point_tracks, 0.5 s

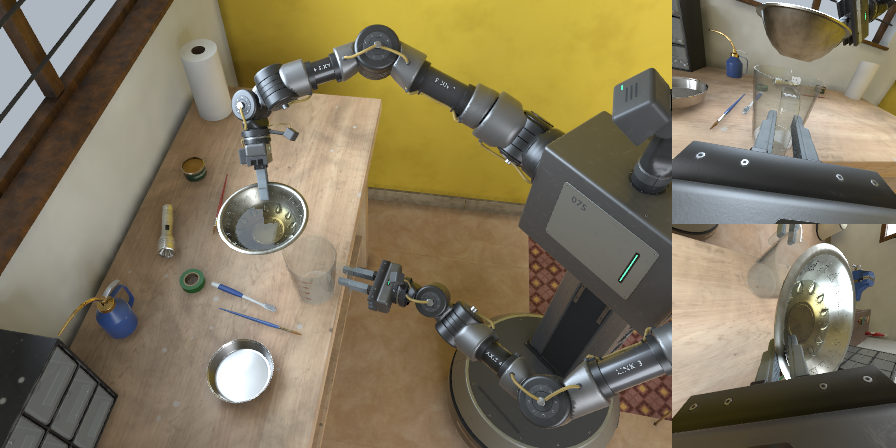R -167 -69 1322, 12 98 18, 1 18 -98, 13. L 23 122 1312, -93 -22 30, 36 -76 54, 22. Camera 2104, -6 -60 -80
0: (256.9, 142.5, 1.301)
1: (264.8, 192.7, 1.339)
2: (263.2, 194.5, 1.306)
10: (394.1, 288.2, 1.276)
11: (348.0, 267.9, 1.324)
12: (341.8, 282.3, 1.301)

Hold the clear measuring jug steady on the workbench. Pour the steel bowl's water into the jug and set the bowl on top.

0: (264.9, 143.9, 1.292)
1: (270.5, 194.7, 1.326)
2: (270.0, 195.9, 1.306)
10: (394.4, 288.2, 1.276)
11: (346.6, 271.5, 1.317)
12: (343.6, 278.5, 1.306)
